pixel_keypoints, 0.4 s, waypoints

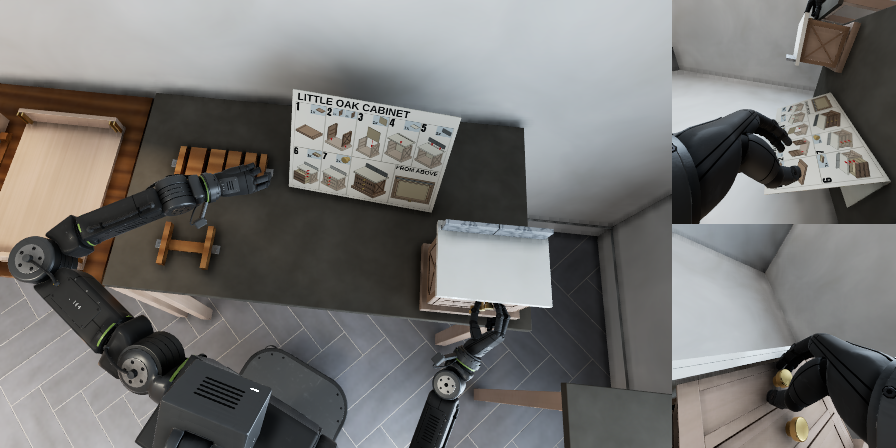R 349 188 1037, 10 -94 34, 79 -14 -60, 29, tips 13 19 105, 20 60 106, 6 60 105, -8 34 55, -18 33 49. L -184 -108 1061, 34 -34 88, -93 1 36, 28, tips 13 -19 104, 20 -59 105, 5 -60 106, -8 -34 55, -18 -33 50. Base. Camera 2087, 1 -33 -94

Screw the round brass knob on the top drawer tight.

R655703470632627489653617487t500500500i500500500m500500500r500500500l500500500 L394452500t500501500m500499500r500499500l501500499 B500500500
